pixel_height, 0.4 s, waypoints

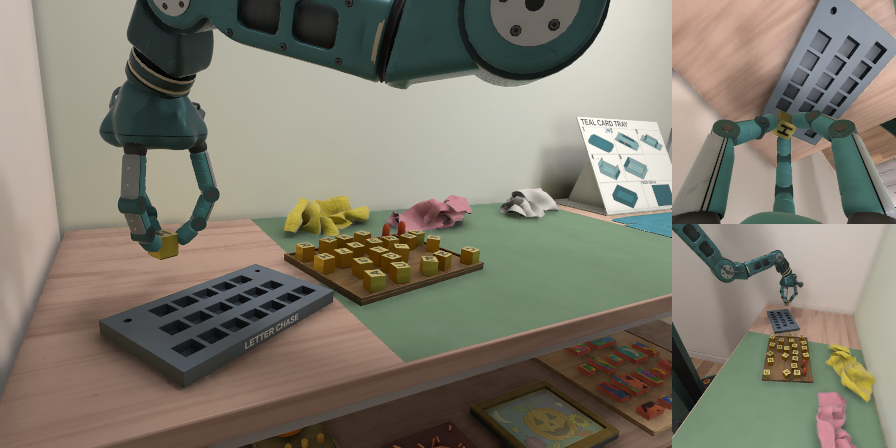R -181 140 439, 0 100 0, 81 0 -59, 21, tips 0 -17 151, 18 10 152, -17 10 152. Camera 248, 1 26 96, 100 -6 0

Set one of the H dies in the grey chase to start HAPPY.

R160259078500500498485t500504498i487496494m514496494
